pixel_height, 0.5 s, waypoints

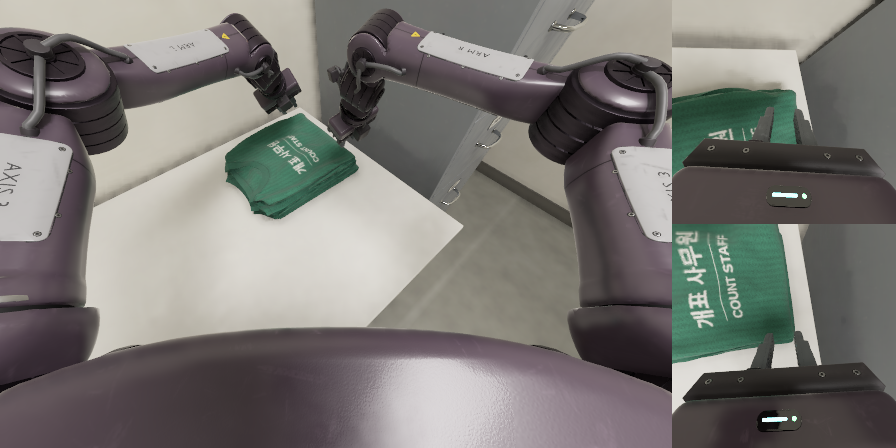R 30 414 529, -8 89 45, 79 -21 57, 29. L -144 408 669, 9 79 61, 85 -38 37, 28. Base. Head 0 58. Camera 551, 0 85 52, 100 0 0

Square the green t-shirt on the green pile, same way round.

R349135168499500506517 L267109172494500502518 B500500500
